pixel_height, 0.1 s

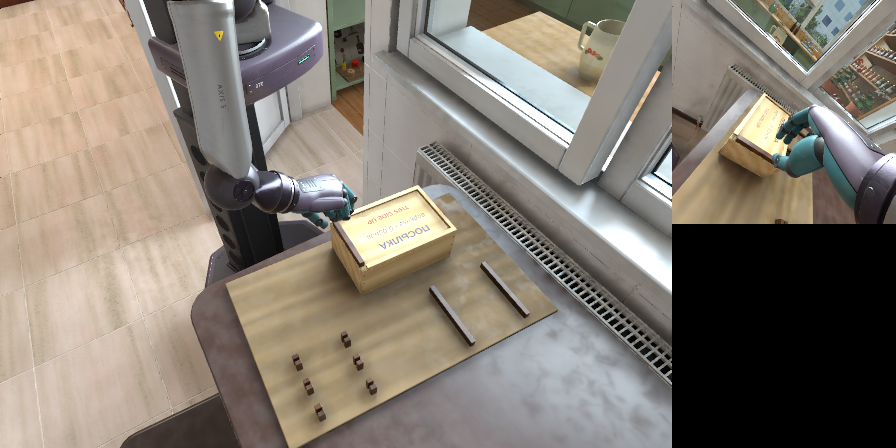R -30 618 542, 21 97 10, 86 -23 46, 22, tips 15 28 125, 24 65 125, 6 65 126, -10 40 66, -21 39 60. Base. Camera 817, -3 76 65, 100 4 0

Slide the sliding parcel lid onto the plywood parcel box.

done
